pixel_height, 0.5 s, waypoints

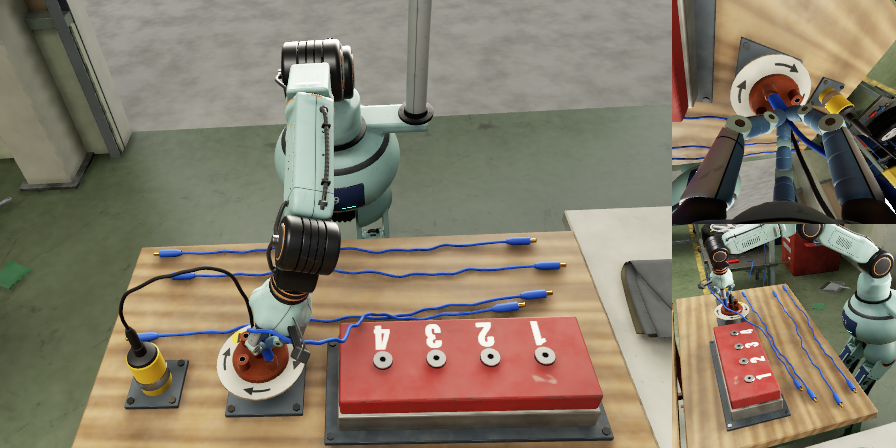R -170 784 550, -37 93 6, -92 -37 15, 3, tips 0 -6 145, 11 5 147, -10 5 147. Base. Camera 960, -5 69 72, 100 7 0

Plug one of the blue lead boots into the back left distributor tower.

R269339172500500500516t500518489i473486480m526485479 B500500500
